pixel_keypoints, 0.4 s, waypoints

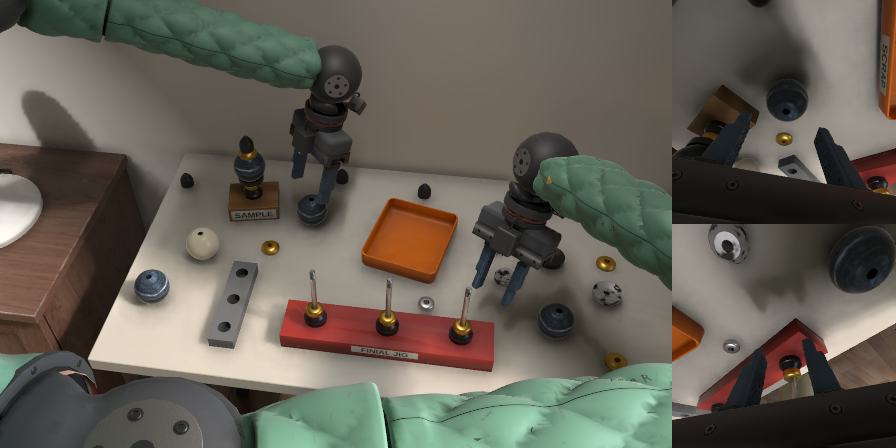R 236 96 1066, -24 85 46, 74 47 -48, 40. L -44 -69 1227, -19 78 59, 57 58 -58, 70. Base. Camera 913, -2 -70 -71

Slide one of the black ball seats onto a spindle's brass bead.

R732439558696502585736541576 L486349500 B500500500
